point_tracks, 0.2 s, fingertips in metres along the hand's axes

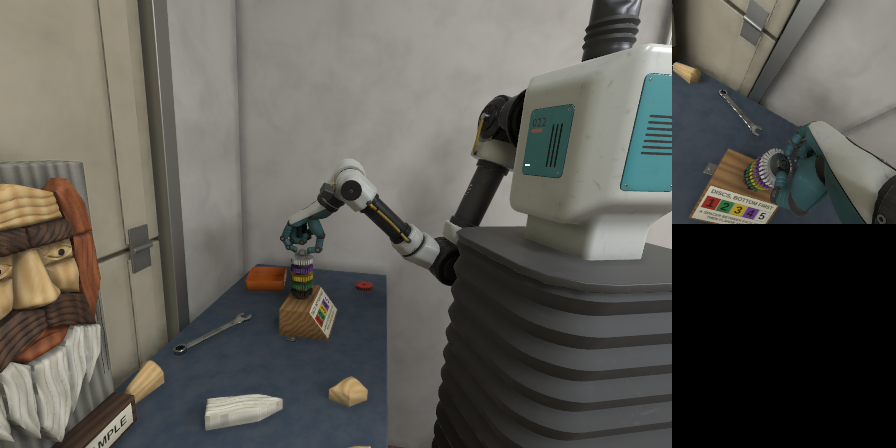R -82 74 804, -4 98 20, -95 -10 29, 13, tips 17 28 106, 18 67 108, 7 44 74, -10 41 65, -21 40 59. Base. Camera 1275, 4 -97 -23
0: (302.7, 204.9, 0.780)
1: (307.8, 253.9, 0.799)
2: (295.6, 252.2, 0.809)
3 thumb: (0.017, 0.028, 0.106)
4 index: (0.018, 0.067, 0.108)
5 middle: (0.007, 0.044, 0.074)
6 ring: (-0.010, 0.041, 0.065)
7 little: (-0.021, 0.040, 0.059)
base: (0.000, 0.000, 0.000)

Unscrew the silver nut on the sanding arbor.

0: (303.7, 205.2, 0.778)
1: (306.4, 255.1, 0.791)
2: (298.2, 251.8, 0.814)
6 ring: (-0.010, 0.041, 0.066)
